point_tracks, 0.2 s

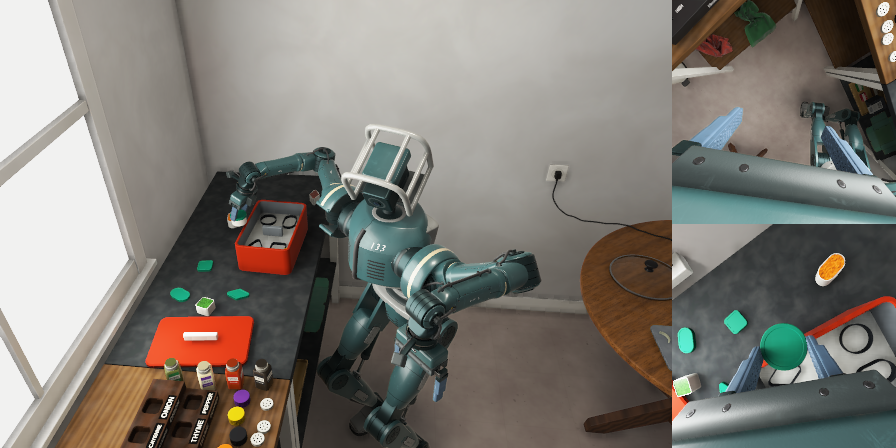R -366 -41 2072, -30 67 68, 46 -53 72, 60. L 182 338 1211, 2 81 58, -59 -46 66, 110. Base. Camera 1351, -2 -81 -58
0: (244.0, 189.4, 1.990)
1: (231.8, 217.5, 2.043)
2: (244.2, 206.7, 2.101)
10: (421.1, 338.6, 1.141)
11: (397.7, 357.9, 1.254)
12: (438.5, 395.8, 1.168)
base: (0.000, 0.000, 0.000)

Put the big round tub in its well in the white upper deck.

0: (244.0, 189.4, 1.990)
1: (232.5, 216.8, 2.047)
2: (243.5, 207.2, 2.097)
base: (0.000, -0.001, -0.023)
